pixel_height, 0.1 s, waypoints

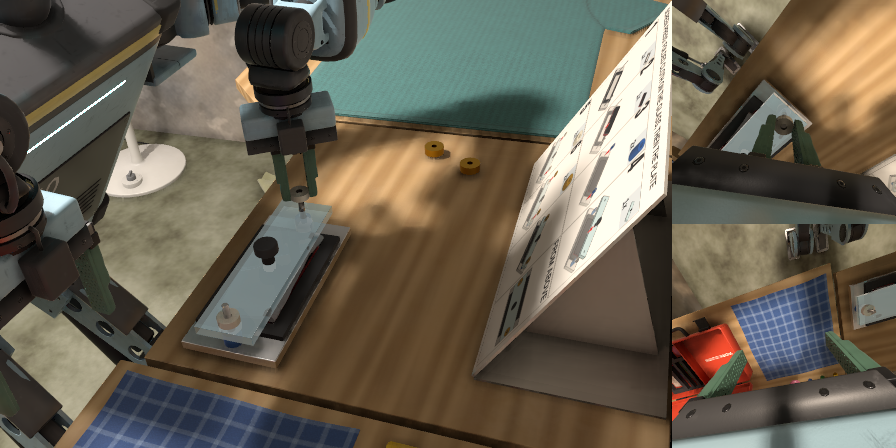R -276 443 447, 0 100 0, 43 0 90, 110. L -100 556 822, 1 100 0, 99 -1 17, 24. Camera 635, -6 60 80, 100 9 0

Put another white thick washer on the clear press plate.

R053346192 L298188077501499500496
